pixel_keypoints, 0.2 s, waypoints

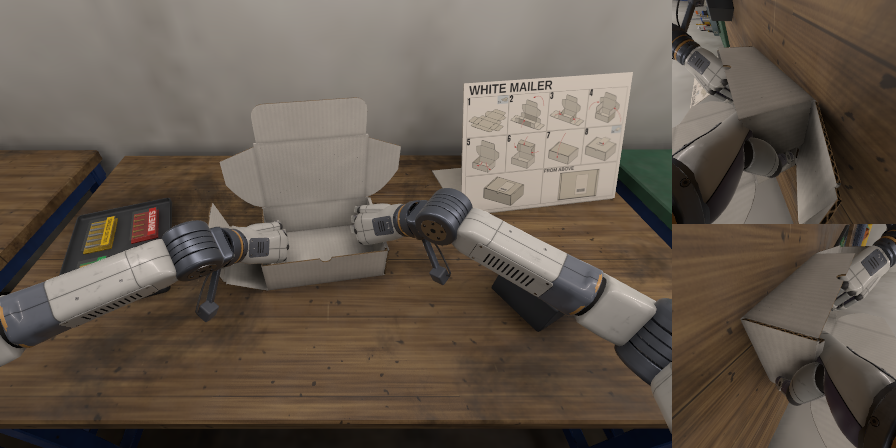R 81 9 719, 3 -8 100, -97 22 5, 4, tips 13 38 122, 21 58 124, 4 56 124, -13 56 122, -28 57 109. L -144 47 692, -17 -7 98, -98 -5 -17, 0, tips 14 -38 124, 21 -51 126, 2 -48 123, -12 -46 120, -27 -49 109. Base. Head 0 45. Camera 547, 0 -71 -70

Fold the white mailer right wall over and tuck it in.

R542518517537508515530511513t507534482i498480491m500488495r500498500l500498500 L428553514425536511437536512t507462478i498523488m503508497r501502499l500500500 B500500500
